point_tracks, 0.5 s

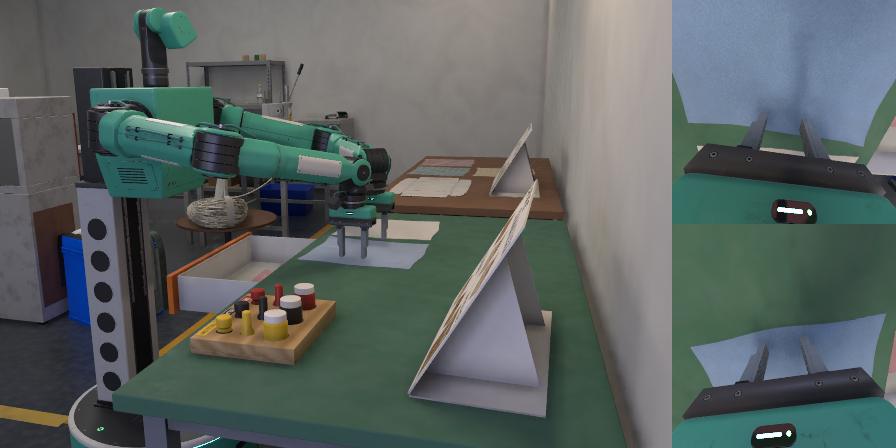R 43 72 1604, 1 98 22, -94 -6 34, 47. L 108 29 1788, 2 97 22, -93 -7 35, 48. Base. Camera 1250, -2 -98 -22
0: (351.7, 205.1, 1.577)
1: (364.6, 252.4, 1.592)
2: (339.5, 250.3, 1.615)
10: (372.8, 191.6, 1.761)
11: (361.5, 232.3, 1.800)
12: (384.4, 234.1, 1.776)
base: (0.000, 0.000, 0.000)

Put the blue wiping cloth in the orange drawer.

0: (351.6, 208.6, 1.579)
1: (364.6, 255.8, 1.594)
2: (339.6, 253.6, 1.617)
10: (372.8, 194.9, 1.763)
11: (361.5, 235.6, 1.802)
12: (384.4, 237.4, 1.778)
